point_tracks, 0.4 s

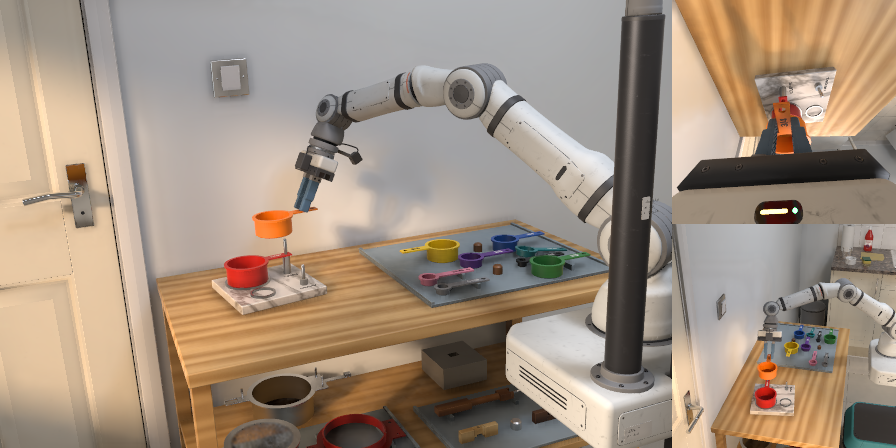R -77 -43 1608, -34 94 6, 45 22 -86, 19. Base. Camera 571, -6 -96 -27
0: (318.9, 154.8, 1.600)
1: (297.8, 202.7, 1.624)
2: (304.9, 206.0, 1.591)
base: (0.000, 0.000, 0.000)

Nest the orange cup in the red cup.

0: (292.5, 174.1, 1.582)
1: (271.9, 222.5, 1.602)
2: (277.3, 225.5, 1.575)
